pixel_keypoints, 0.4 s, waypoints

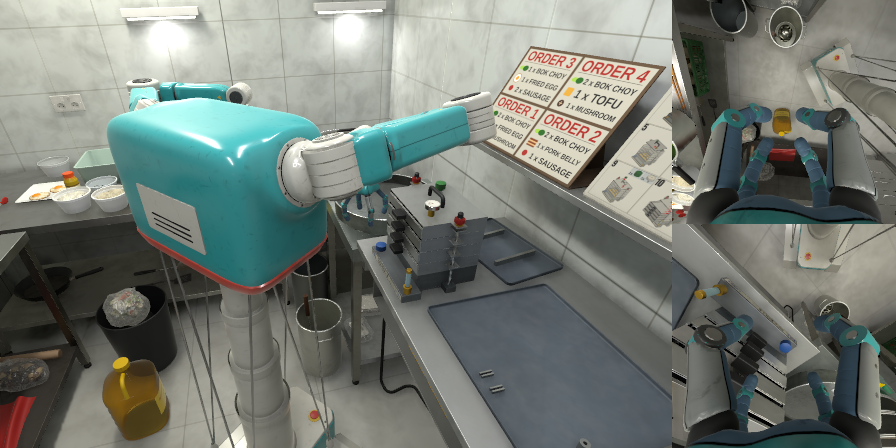R 83 -29 1073, 9 86 51, -24 -48 85, 87, tips 0 -51 123, 50 0 123, 0 50 123, -56 0 123. L -297 -219 1288, 2 86 52, 93 18 -33, 40, tips 0 26 123, 26 0 123, 0 -27 123, -27 0 123. Base. Camera 746, -2 -86 -52

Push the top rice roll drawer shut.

R516416482525490479513462487t500499500i502500500m500502500r504500500 L408351500419405501406402499t500500500i501500500m500500500r500500500 B500500500
